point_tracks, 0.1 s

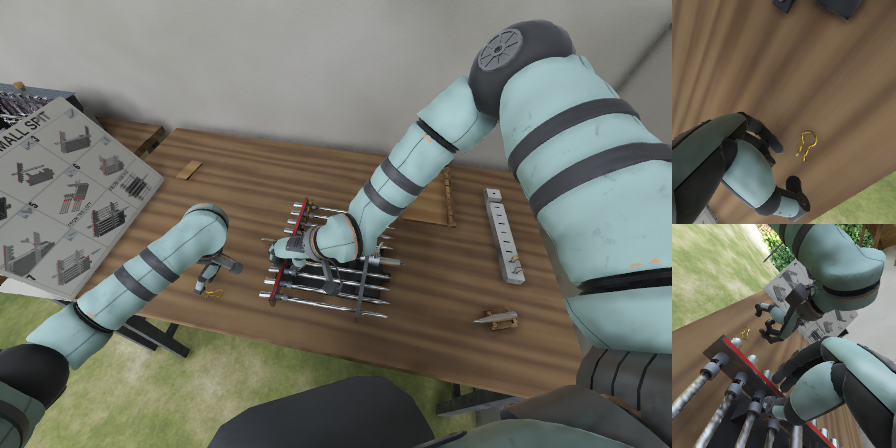R -105 88 578, -19 51 84, -95 -32 -2, 16, tips 13 25 104, 18 54 105, 4 53 106. L -297 143 612, -40 89 22, 6 27 -96, 19, tips 13 -17 91, 14 -62 92, 5 -36 62. Base. Camera 613, 2 -63 -78
0: (288.5, 238.0, 0.477)
1: (294.0, 266.7, 0.578)
2: (277.9, 261.3, 0.577)
3: (0.013, 0.025, 0.104)
4: (0.018, 0.054, 0.105)
5: (0.004, 0.053, 0.106)
10: (220.2, 240.0, 0.586)
11: (200.2, 290.6, 0.594)
12: (207.3, 282.1, 0.631)
13: (0.013, -0.017, 0.091)
14: (0.014, -0.062, 0.092)
15: (0.005, -0.036, 0.062)
base: (0.000, 0.000, 0.000)

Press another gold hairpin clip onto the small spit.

0: (288.5, 238.1, 0.477)
1: (294.1, 266.8, 0.578)
2: (277.8, 261.4, 0.578)
5: (0.004, 0.054, 0.106)
10: (216.0, 244.8, 0.572)
11: (198.9, 293.5, 0.595)
12: (205.4, 282.5, 0.631)
13: (0.013, -0.018, 0.091)
